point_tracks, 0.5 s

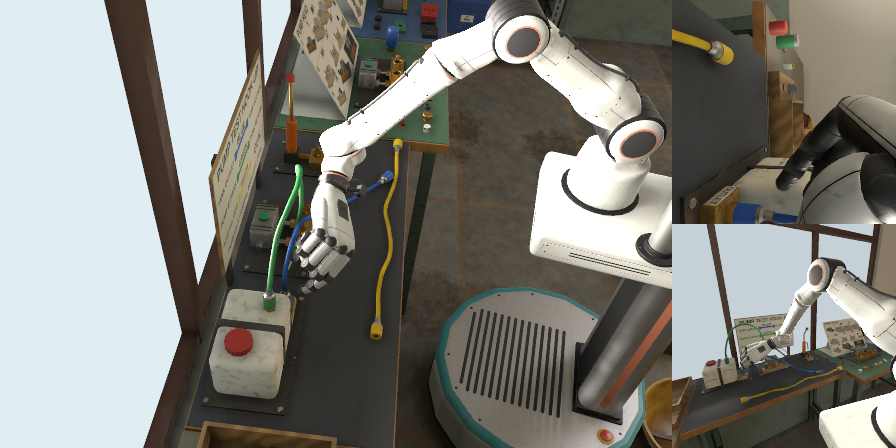R -73 110 1303, -64 75 16, 47 55 -69, 18, tips 21 39 176, 22 95 178, 9 62 105, -14 57 95, -30 55 85. Camera 1115, 4 -69 -72
0: (336.7, 233.0, 1.284)
1: (295.1, 271.3, 1.316)
2: (303.3, 282.6, 1.290)
3: (0.021, 0.039, 0.176)
4: (0.022, 0.095, 0.178)
5: (0.009, 0.062, 0.105)
6: (-0.014, 0.057, 0.095)
7: (-0.030, 0.055, 0.085)

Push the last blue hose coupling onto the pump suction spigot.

0: (340.7, 230.7, 1.282)
1: (299.1, 269.0, 1.315)
2: (307.3, 280.4, 1.289)
4: (0.021, 0.095, 0.178)
5: (0.008, 0.063, 0.105)
6: (-0.014, 0.057, 0.094)
